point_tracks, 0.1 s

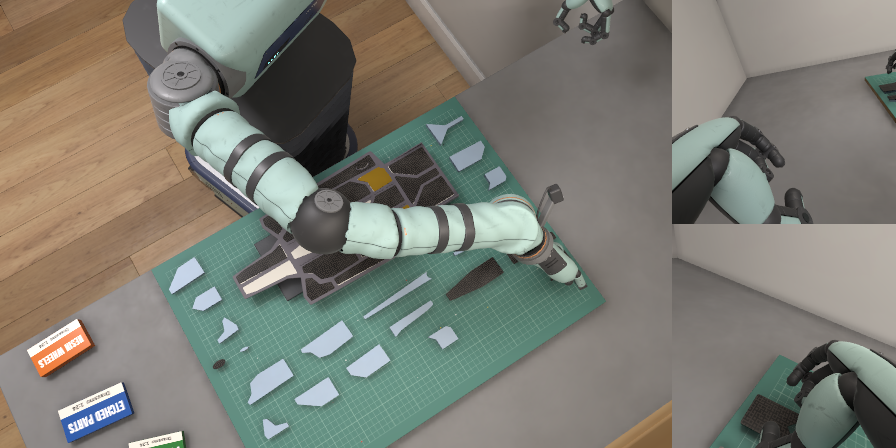R 396 64 991, 41 -3 91, 56 80 -22, 26, tips 13 13 90, 13 66 92, 5 37 62. L 418 -329 1009, -27 64 72, -85 -51 14, 15, tips 14 -20 90, 14 -59 92, 6 -37 62. Base. Camera 1016, 0 -27 -96
0: (559.4, 266.9, 0.881)
1: (554.3, 249.2, 0.996)
2: (571.4, 271.0, 0.986)
3: (0.013, 0.013, 0.090)
4: (0.013, 0.066, 0.092)
5: (0.005, 0.037, 0.062)
10: (613.6, -27.8, 0.923)
11: (562.7, 32.6, 1.011)
12: (580.5, 41.8, 1.006)
13: (0.014, -0.020, 0.090)
14: (0.014, -0.059, 0.092)
15: (0.006, -0.037, 0.062)
base: (0.000, 0.000, 0.000)

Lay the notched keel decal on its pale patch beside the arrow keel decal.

0: (558.6, 268.3, 0.886)
1: (554.1, 250.2, 1.000)
2: (571.3, 271.7, 0.990)
10: (613.5, -27.9, 0.923)
11: (562.6, 32.5, 1.011)
12: (580.5, 41.8, 1.006)
14: (0.014, -0.058, 0.092)
